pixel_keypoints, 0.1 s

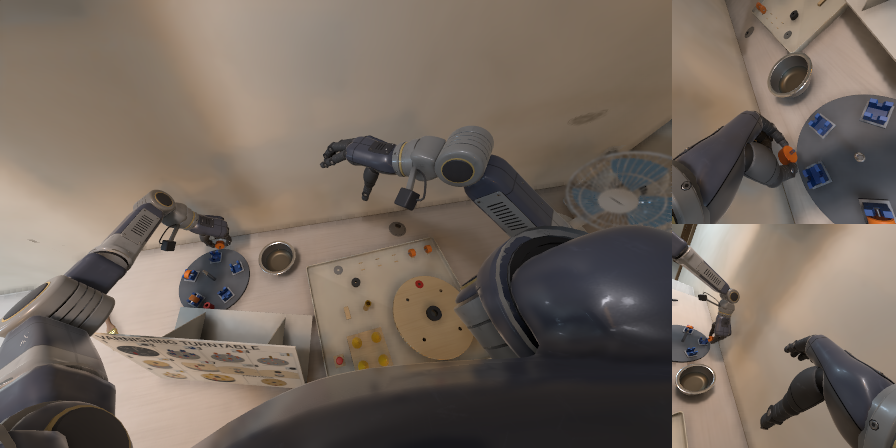R 22 -99 500, -35 30 89, -76 -64 -9, 96, tips 15 -12 123, 21 106 124, 4 106 125, -13 107 122, -28 104 102. L -401 70 777, -20 55 81, -95 9 -30, 15, tips 15 -25 125, 16 -65 125, 6 -45 63, -10 -43 56, -22 -42 51. Base. Head -17 57. Camera 787, 0 -54 -84

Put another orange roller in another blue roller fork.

Rt500500500r500500500 L365508501371535504378535497t501489498i501509497m500500500r500500500l500500500
